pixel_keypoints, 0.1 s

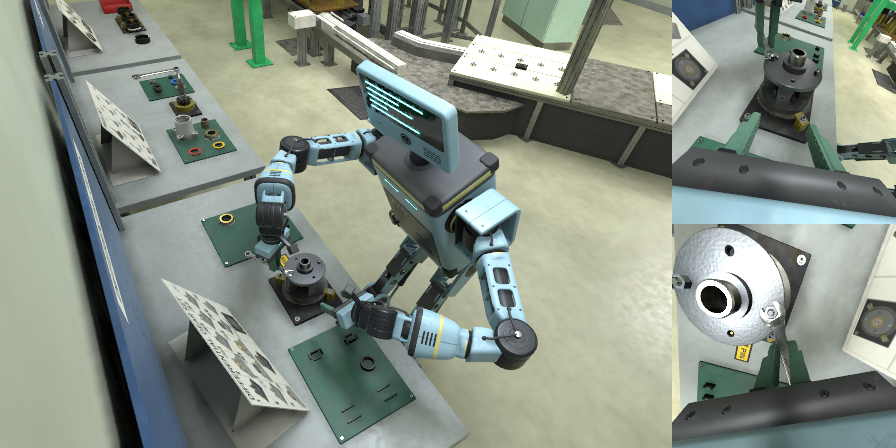R -185 124 1308, -4 72 70, -47 60 -65, 14. L -4 219 1236, -56 -11 82, 78 -41 48, 64. Base. Camera 1134, 5 -72 -69

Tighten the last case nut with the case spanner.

R438516504442554500438560507 L523630500 B500500500
